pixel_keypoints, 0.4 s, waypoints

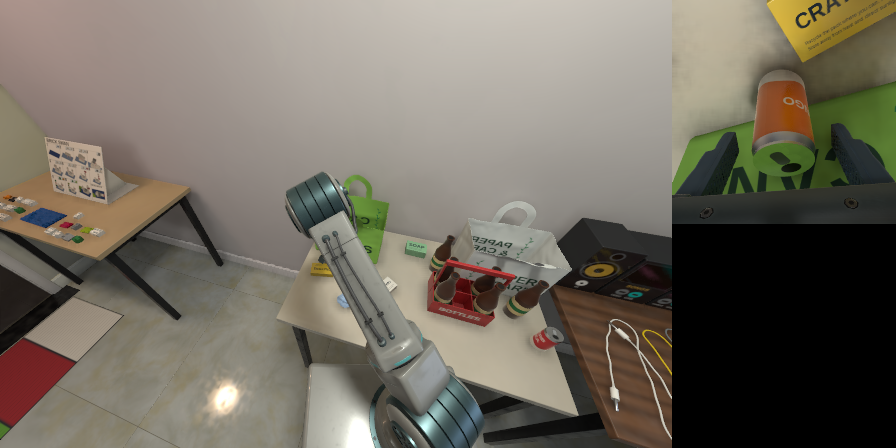R 33 117 949, 22 42 88, -85 -36 39, 79. Base. Head 1 44. Camera 1528, 0 -72 -69

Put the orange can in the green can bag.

R501527509513547516501537500 B500500500
